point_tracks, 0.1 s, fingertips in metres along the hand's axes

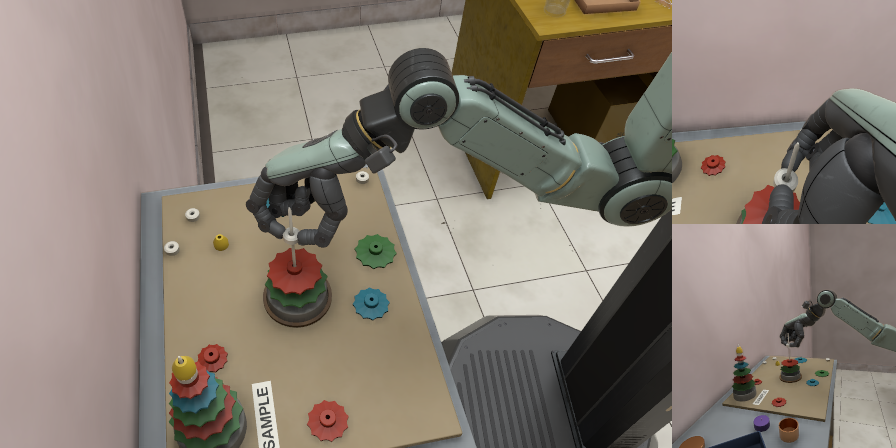R -60 22 775, -16 87 47, -93 -29 22, 7, tips 22 37 128, 24 72 130, 8 54 75, -14 52 67. Camera 782, 0 -62 -79
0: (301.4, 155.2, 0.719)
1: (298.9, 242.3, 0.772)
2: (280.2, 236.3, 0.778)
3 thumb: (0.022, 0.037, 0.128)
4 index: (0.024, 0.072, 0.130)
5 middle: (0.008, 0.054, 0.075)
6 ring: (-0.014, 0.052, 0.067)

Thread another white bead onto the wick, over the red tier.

0: (302.8, 175.1, 0.748)
1: (297.6, 257.1, 0.801)
2: (284.3, 252.7, 0.806)
3 thumb: (0.024, 0.043, 0.126)
4 index: (0.026, 0.063, 0.126)
6 ring: (-0.014, 0.052, 0.068)
